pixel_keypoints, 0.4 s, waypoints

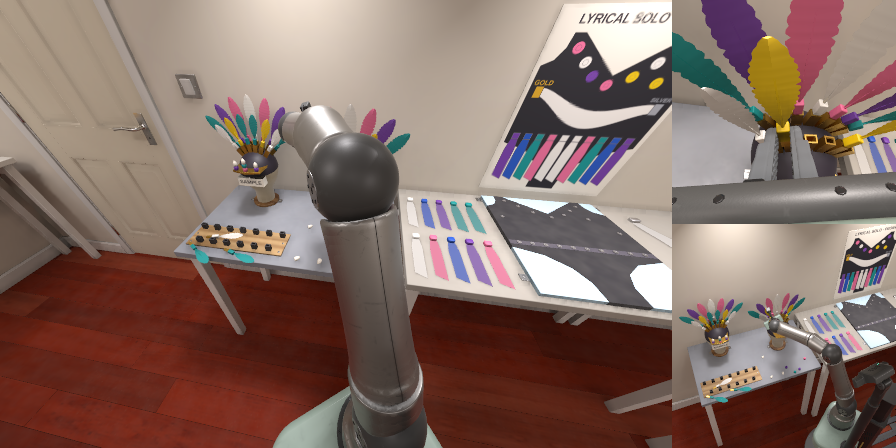R -25 -240 749, 34 -6 94, 92 -18 -34, 12. Base. Head -27 40. Camera 611, 0 -77 -64

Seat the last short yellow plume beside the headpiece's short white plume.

R478376515491392509496389514 B500500500
